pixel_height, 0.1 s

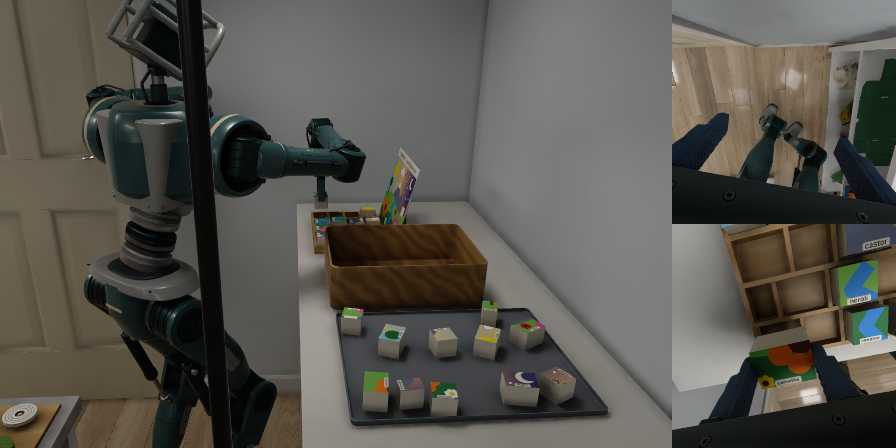R -42 529 1657, 0 100 0, 9 0 -100, 55. L -414 439 1728, 0 100 -1, 98 0 -19, 110. Base. Camera 630, 0 35 94, 100 -1 0

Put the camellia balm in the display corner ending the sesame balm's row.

R320194099501501500498 L205159191 B500500500
